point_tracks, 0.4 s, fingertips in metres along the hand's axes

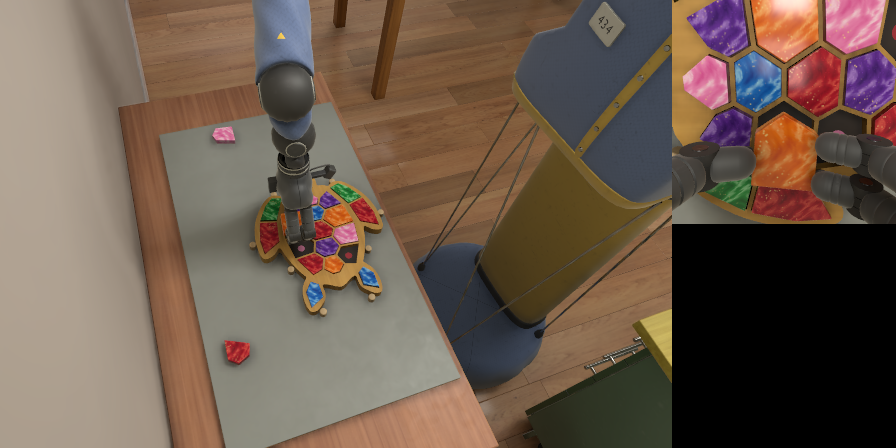R -92 -7 1062, -7 56 83, 28 81 -52, 40, tips 0 -31 159, 15 31 160, -15 31 160. Camera 1813, 8 -53 -84
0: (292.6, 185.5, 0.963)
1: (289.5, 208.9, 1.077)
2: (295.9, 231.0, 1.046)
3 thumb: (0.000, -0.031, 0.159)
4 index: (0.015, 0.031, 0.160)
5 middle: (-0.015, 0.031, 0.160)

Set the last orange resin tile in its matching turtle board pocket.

0: (294.9, 186.2, 0.966)
1: (292.9, 212.1, 1.077)
2: (297.2, 228.7, 1.053)
3 thumb: (0.000, -0.028, 0.158)
4 index: (0.015, 0.028, 0.159)
5 middle: (-0.015, 0.027, 0.159)
